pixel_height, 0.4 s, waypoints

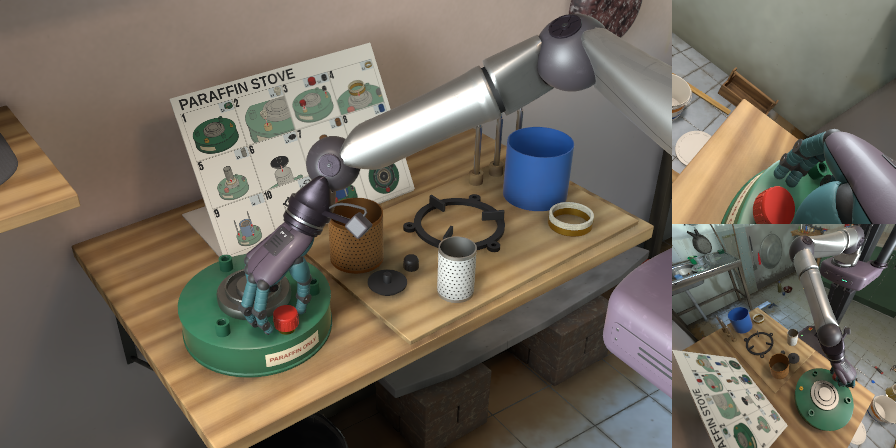R -110 777 926, 2 100 1, -83 2 -55, 45, tips 15 17 125, 24 76 126, 7 77 126, -10 40 66, -21 39 59. Base. Camera 868, -2 56 83, 100 4 0

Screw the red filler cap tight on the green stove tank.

R283313091497413500487t500507500i500494500m500494500r500500500l500499499 B500500500
